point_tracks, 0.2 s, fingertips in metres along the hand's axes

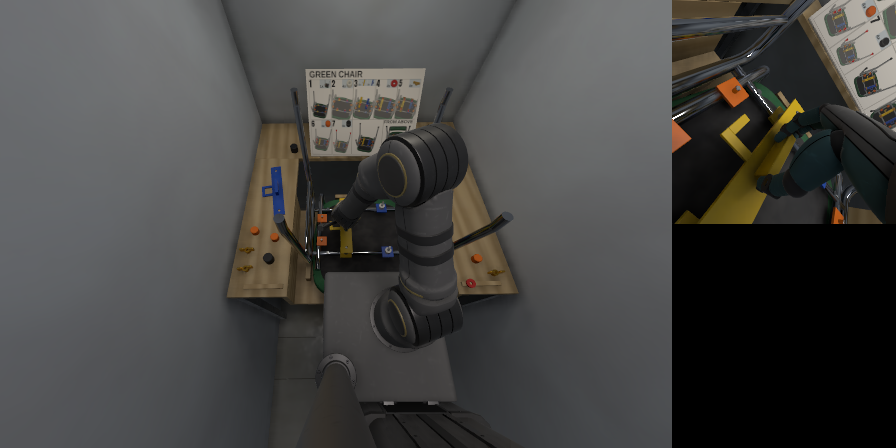R 33 -8 800, 12 55 82, -4 -83 56, 47, tips 12 10 104, 20 63 105, 5 76 105. Base. Head 0 62. Camera 840, 0 -47 -88
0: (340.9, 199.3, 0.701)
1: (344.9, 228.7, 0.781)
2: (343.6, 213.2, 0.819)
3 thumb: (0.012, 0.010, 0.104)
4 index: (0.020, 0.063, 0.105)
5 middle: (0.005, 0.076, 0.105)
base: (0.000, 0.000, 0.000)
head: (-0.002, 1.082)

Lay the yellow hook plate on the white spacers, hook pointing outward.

0: (340.9, 201.9, 0.714)
1: (344.7, 228.8, 0.798)
2: (343.7, 216.9, 0.827)
3 thumb: (0.013, 0.035, 0.100)
4 index: (0.019, 0.061, 0.104)
5 middle: (0.006, 0.054, 0.101)
